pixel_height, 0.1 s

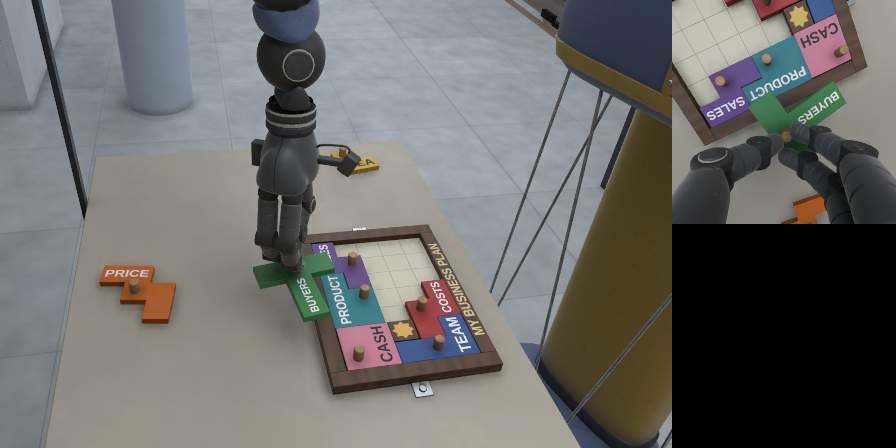R -29 530 629, 2 99 -10, -29 -9 -95, 0, tips 0 -12 176, 15 15 178, -15 4 175. Camera 620, 4 61 79, 100 -6 0

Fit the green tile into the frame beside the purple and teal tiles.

R322230089500507499500t500507497i500490496m500499500
